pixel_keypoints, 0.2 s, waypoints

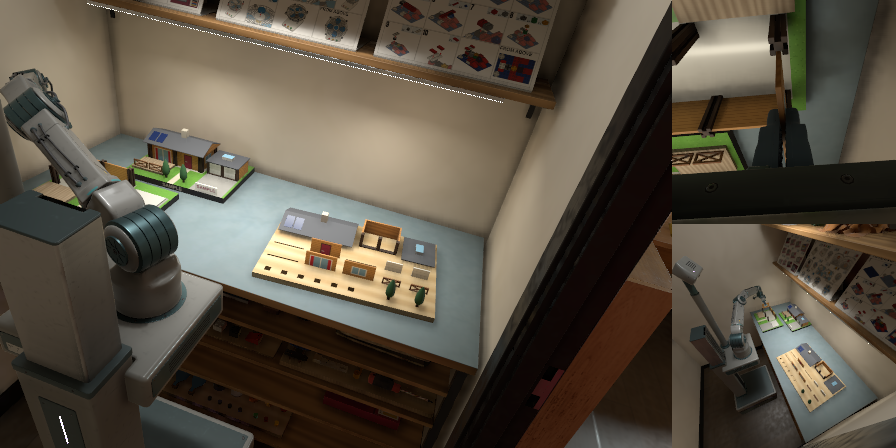R -861 -245 1435, -7 64 76, -95 -27 15, 3. Base. Camera 854, 15 -82 -55

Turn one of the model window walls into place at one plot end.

R212336504229385503225383502 B500500500
